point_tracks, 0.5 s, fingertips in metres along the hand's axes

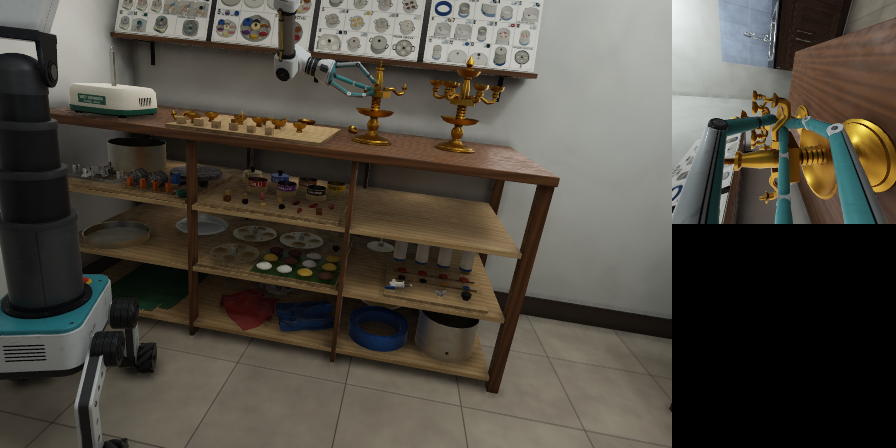R 126 -456 1431, 94 35 1, -26 68 68, 11, tips 0 -20 199, 5 6 199, -7 4 198. Base. Camera 1016, 10 -94 -33
0: (339.1, 75.9, 1.430)
1: (373.8, 84.2, 1.421)
2: (370.9, 92.4, 1.442)
3 thumb: (0.000, -0.020, 0.199)
4 index: (0.005, 0.006, 0.199)
5 middle: (-0.007, 0.004, 0.198)
base: (0.000, 0.000, 0.000)

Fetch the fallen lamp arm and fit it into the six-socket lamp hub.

0: (338.7, 75.2, 1.428)
1: (373.7, 82.9, 1.417)
2: (370.4, 92.2, 1.441)
3 thumb: (0.000, -0.017, 0.199)
4 index: (0.009, 0.006, 0.198)
5 middle: (-0.010, 0.006, 0.198)
